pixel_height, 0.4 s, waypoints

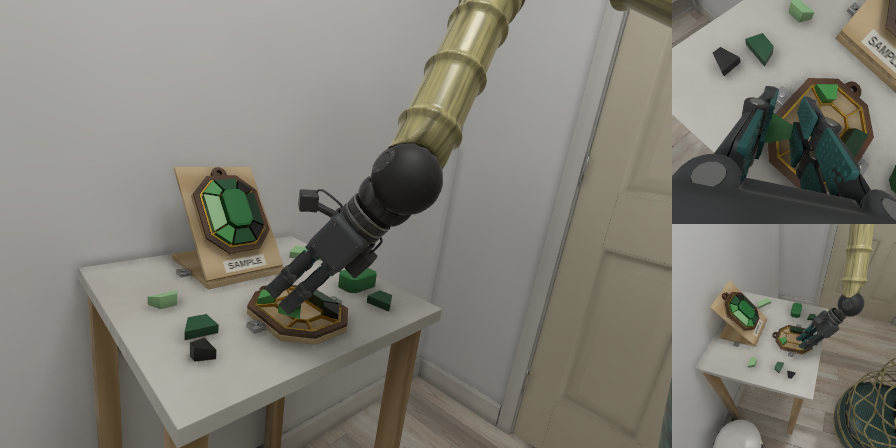R -40 245 519, -58 79 21, 34 0 94, 24. Base. Camera 325, 3 26 96, 99 -11 0

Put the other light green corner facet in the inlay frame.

R298294066499470500476 B500500500
